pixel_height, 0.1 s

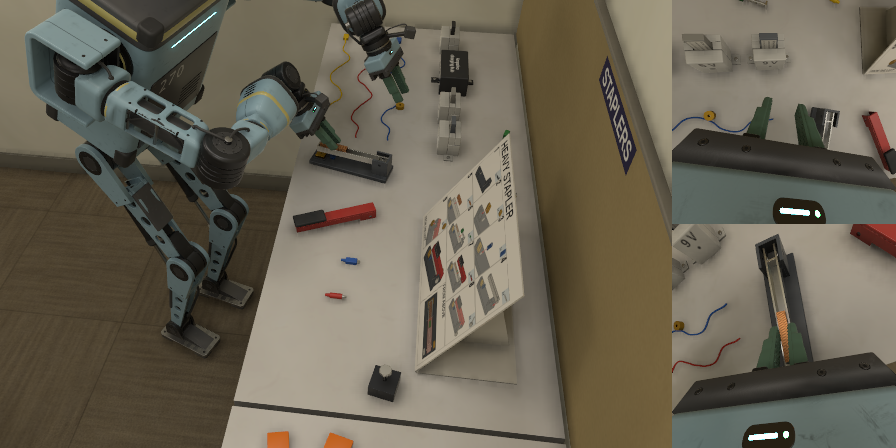R -7 1017 1269, 59 80 -9, -35 16 -92, 12. L 159 923 1344, 46 86 -21, -40 -1 -92, 33. Base. Camera 1087, 0 72 70, 100 0 0

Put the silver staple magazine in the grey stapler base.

R333141070491501504495 L400092165500500500500 B500500500
